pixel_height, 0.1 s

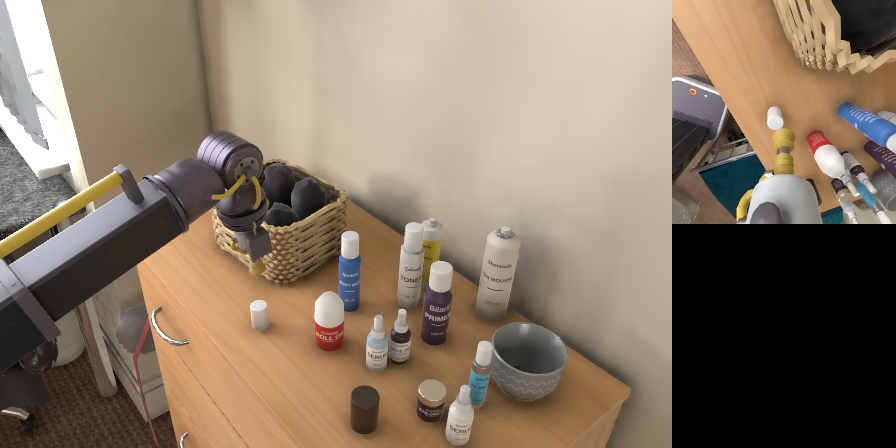R -116 567 720, 10 99 10, 83 -14 53, 40. Camera 667, 0 56 83, 100 0 0

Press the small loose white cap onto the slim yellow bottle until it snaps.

R257277083490500510500
